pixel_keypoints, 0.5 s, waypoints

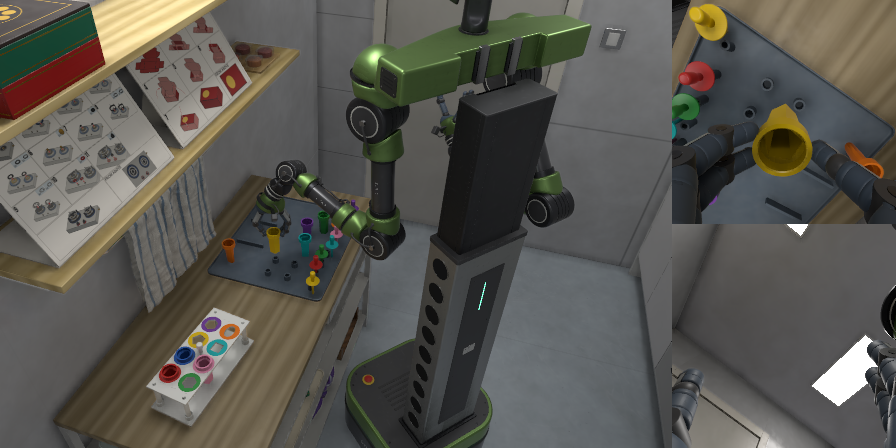R 370 -423 1748, -8 -87 -49, 49 39 -78, 126, tips 0 -75 146, 12 74 147, -12 74 147. L -204 24 1790, 0 77 64, -99 10 -13, 39, tips 0 28 145, 12 -28 147, -12 -28 146. Base. Camera 2122, 1 -78 -63

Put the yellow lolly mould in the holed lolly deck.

R614354500t500500500i500500500m500500500 L393524408391572410405566414t500495499i500505499m500503499 B500500500
